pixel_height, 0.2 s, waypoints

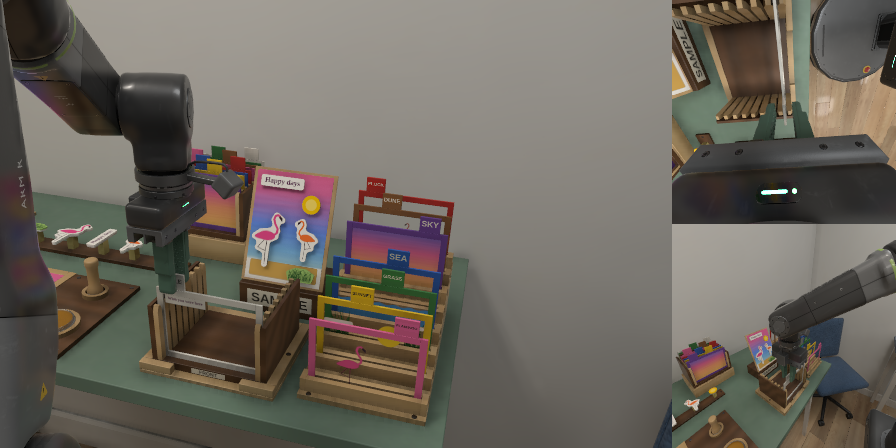R -195 374 657, 0 100 0, -26 0 -96, 22. Camera 518, 2 40 92, 100 -4 0

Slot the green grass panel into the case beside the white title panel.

R173271154
